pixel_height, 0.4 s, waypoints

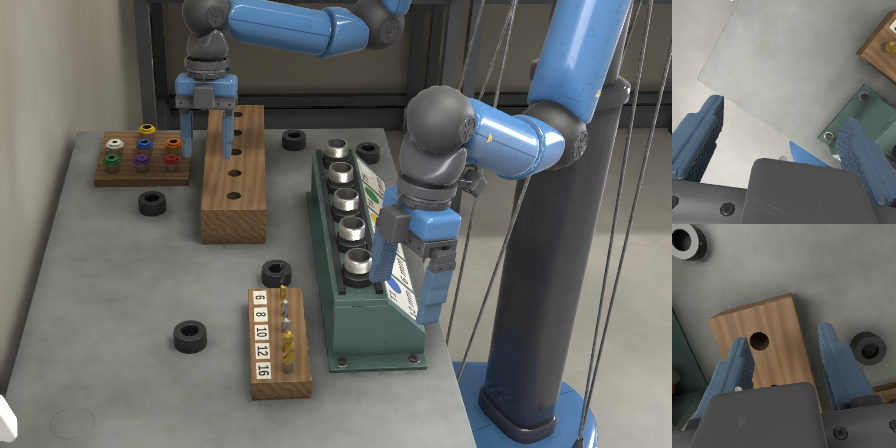R -185 776 1411, 0 97 -23, -100 0 1, 55. L 109 706 941, -12 98 -14, -50 6 87, 94. Base. Camera 947, 2 54 84, 100 -4 0

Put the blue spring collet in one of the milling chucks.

R172131139504541500491 L403291242 B500500500
